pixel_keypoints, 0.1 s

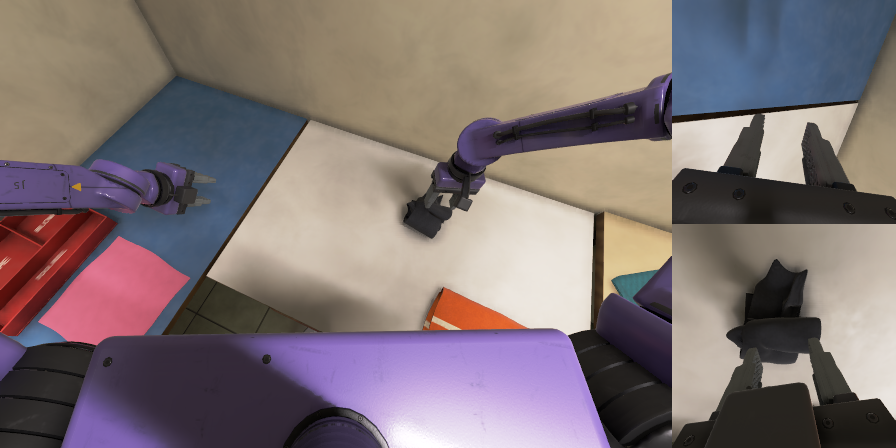R 261 -55 678, -2 45 89, 100 6 0, 52. L -309 -81 643, 24 -11 97, 33 -92 -19, 42. Base. Camera 1460, 0 -44 -90

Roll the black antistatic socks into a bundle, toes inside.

R629422514594472501619462520 L326446501 B500500500
